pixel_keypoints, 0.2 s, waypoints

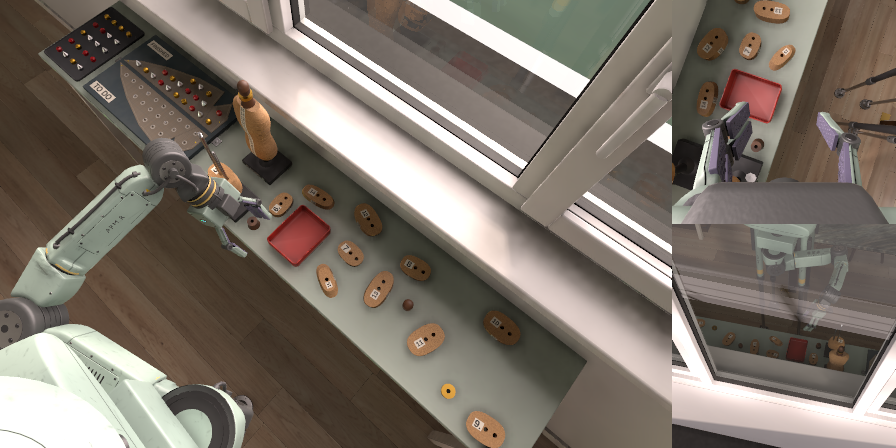R -184 18 906, 44 50 74, -40 85 -34, 84. Base. Camera 1006, -2 -40 -92

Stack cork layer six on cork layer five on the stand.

R380469510423471517412541511 B500500500
